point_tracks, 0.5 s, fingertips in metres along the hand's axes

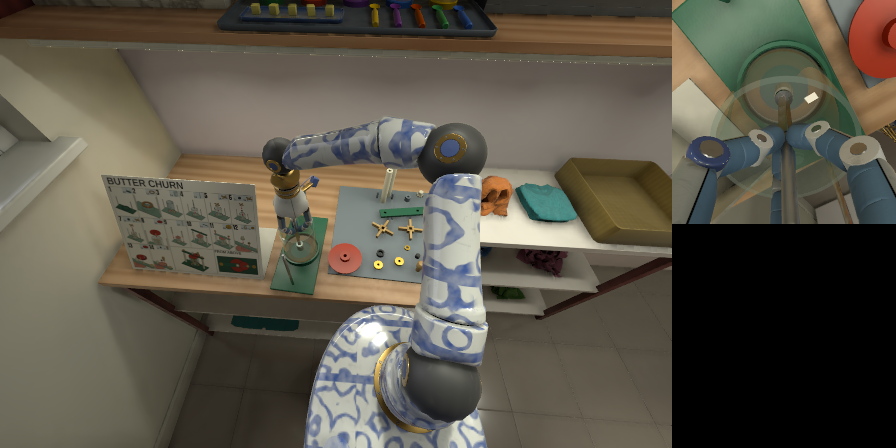R -116 10 728, 0 60 80, 34 75 -57, 4, tips 0 -8 146, 9 5 146, -10 6 146. Base. Camera 737, 0 -58 -81
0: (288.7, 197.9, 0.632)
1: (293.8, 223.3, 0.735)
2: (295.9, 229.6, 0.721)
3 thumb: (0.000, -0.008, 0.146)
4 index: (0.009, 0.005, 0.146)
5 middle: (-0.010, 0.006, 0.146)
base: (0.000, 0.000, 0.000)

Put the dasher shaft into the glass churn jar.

0: (288.8, 198.2, 0.634)
1: (293.1, 221.3, 0.741)
2: (296.7, 232.1, 0.717)
3 thumb: (0.000, -0.018, 0.146)
4 index: (0.018, 0.010, 0.146)
5 middle: (-0.017, 0.010, 0.147)
